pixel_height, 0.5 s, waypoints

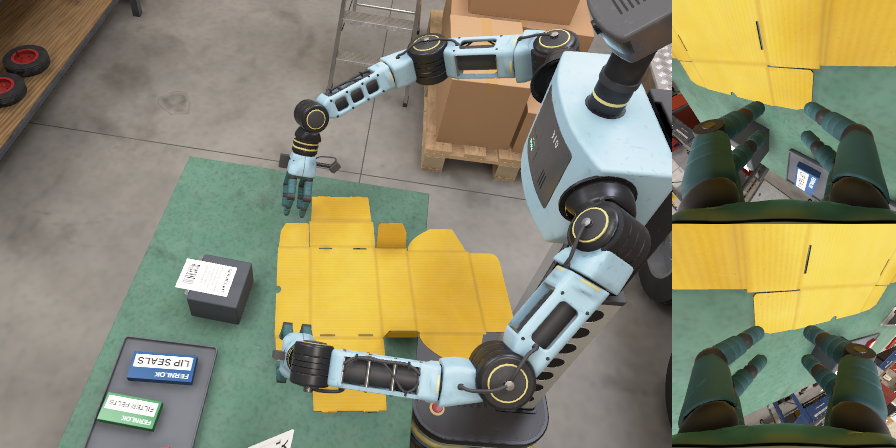R -42 1058 892, -16 84 -51, 14 -50 -86, 40, tips 18 -28 131, 19 28 131, -19 28 131, -19 -28 131. L -30 1059 515, -18 84 51, -8 50 -86, 40, tips 18 29 131, 19 -28 131, -19 -28 131, -19 28 131. Base. Camera 1135, 4 78 62, 100 -6 0

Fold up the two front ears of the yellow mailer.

R293208066501501501501t500501500i500500500m500500500r500500499 L290353064499499501499t500500500i500500500m500500500r500500500 B500500500
